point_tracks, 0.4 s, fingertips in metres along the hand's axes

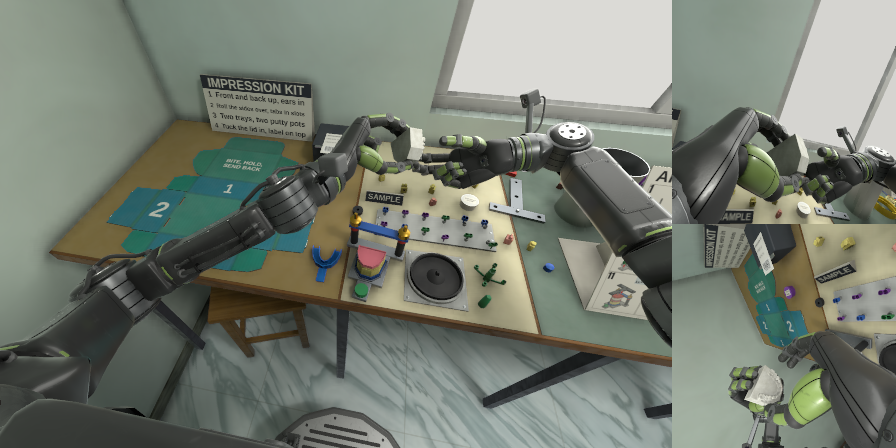R 166 -127 518, -91 -3 -41, -41 22 89, 59, tips 15 10 124, 24 84 126, 6 84 125, -10 40 66, -22 39 59. L 112 -127 493, 92 2 40, 7 97 -21, 42, tips 15 -17 124, 23 -74 125, 6 -74 125, -10 -42 56, -22 -42 51. Base. Camera 561, 0 -64 -77
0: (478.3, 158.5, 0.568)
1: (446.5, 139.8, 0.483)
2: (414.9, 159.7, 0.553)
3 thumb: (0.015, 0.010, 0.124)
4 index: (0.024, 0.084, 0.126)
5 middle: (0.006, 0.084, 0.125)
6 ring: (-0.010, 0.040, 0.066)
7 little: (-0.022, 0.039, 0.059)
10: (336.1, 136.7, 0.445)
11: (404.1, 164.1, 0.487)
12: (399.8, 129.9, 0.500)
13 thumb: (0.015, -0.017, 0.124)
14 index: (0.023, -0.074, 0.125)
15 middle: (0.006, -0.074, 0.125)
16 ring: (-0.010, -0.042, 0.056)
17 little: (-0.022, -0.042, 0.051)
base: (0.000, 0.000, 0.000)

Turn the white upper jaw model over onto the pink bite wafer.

0: (486.5, 159.9, 0.577)
1: (456.7, 141.8, 0.492)
2: (424.3, 161.2, 0.563)
4 index: (0.024, 0.085, 0.126)
7 little: (-0.021, 0.039, 0.059)
10: (328.9, 136.1, 0.442)
11: (397.6, 159.7, 0.484)
12: (394.4, 133.3, 0.495)
13 thumb: (0.016, -0.029, 0.123)
14 index: (0.023, -0.068, 0.124)
15 middle: (0.006, -0.068, 0.123)
16 ring: (-0.011, -0.042, 0.056)
